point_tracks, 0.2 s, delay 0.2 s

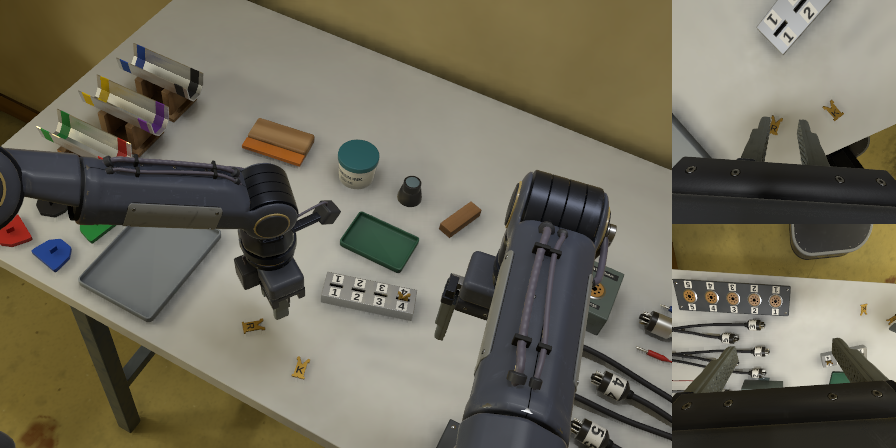R 173 131 823, -6 61 79, -94 -31 17, 110. L -86 106 1072, -1 59 80, 45 72 -52, 31. Camera 989, 6 -61 -79
0: (524.2, 283.4, 0.728)
1: (554.8, 365.4, 0.812)
2: (437.5, 324.7, 0.833)
10: (268.9, 250.0, 0.975)
11: (281.4, 312.6, 1.058)
12: (266.4, 284.4, 1.085)

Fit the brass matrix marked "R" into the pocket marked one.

0: (524.3, 283.9, 0.728)
1: (555.0, 365.8, 0.812)
2: (437.8, 325.1, 0.833)
10: (278.6, 252.5, 0.996)
11: (263.4, 319.0, 1.068)
12: (256.1, 288.8, 1.097)
